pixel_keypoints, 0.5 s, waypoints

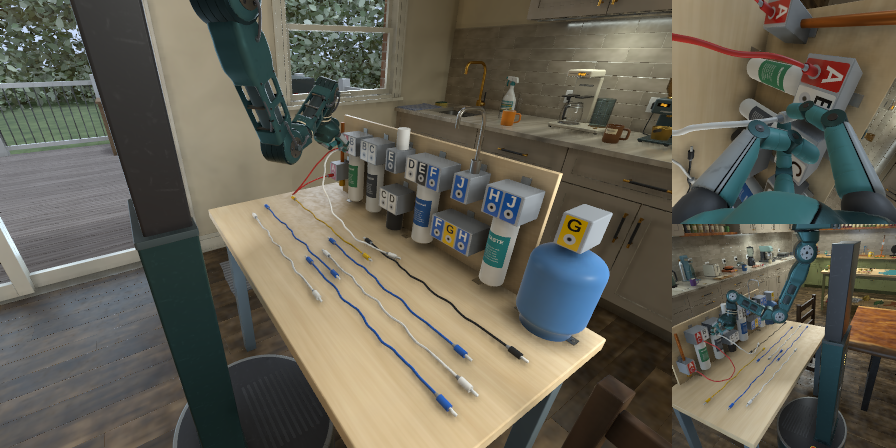R 14 -274 1196, 42 36 83, 76 -64 -11, 22, tips 0 29 107, 11 6 151, -14 8 152. Base. Camera 579, 0 -89 -46

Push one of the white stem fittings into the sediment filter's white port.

R488355500501388499506381500t500500500i483490489m520488487 B500500500
